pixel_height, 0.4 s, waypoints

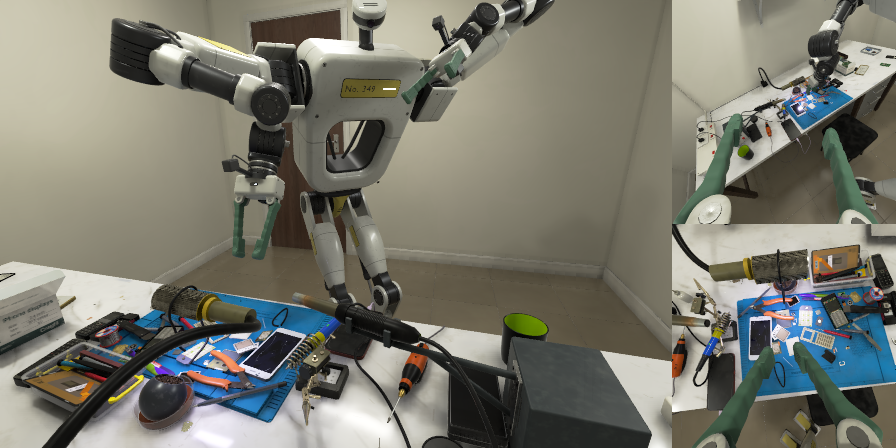R -191 255 650, -15 87 -46, -95 0 32, 30. L 228 -78 889, -57 50 -65, -55 36 75, 124. Camera 441, -1 30 96, 100 3 0

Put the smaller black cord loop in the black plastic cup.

R282272102499493501500 L427084518
